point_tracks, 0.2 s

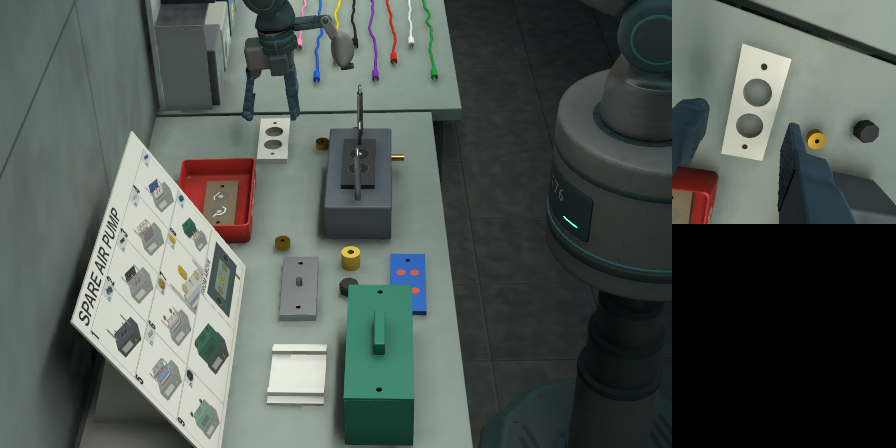R -84 -208 2060, 13 79 59, 99 -10 -9, 68. Camera 1146, -2 -80 -60
0: (278.7, 52.5, 1.989)
1: (265.6, 112.7, 2.064)
2: (312.7, 107.7, 2.057)

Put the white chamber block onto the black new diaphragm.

0: (278.6, 61.6, 2.003)
1: (265.0, 120.7, 2.078)
2: (311.8, 116.1, 2.071)
